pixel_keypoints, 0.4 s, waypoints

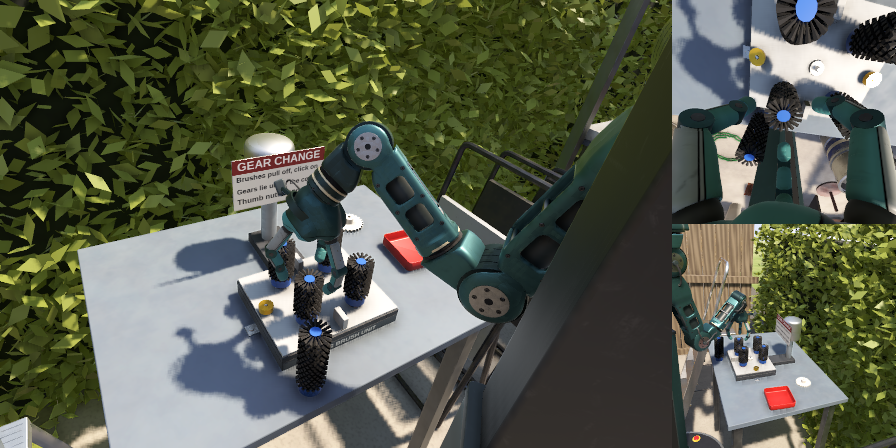R -43 80 687, -10 82 57, 97 -4 23, 74, tips 0 -45 152, 39 23 152, -39 23 152. Base. Camera 624, 10 -82 -57

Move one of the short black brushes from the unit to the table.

R476530557449611555494606549t500507500i494497500m506497500 B500500500
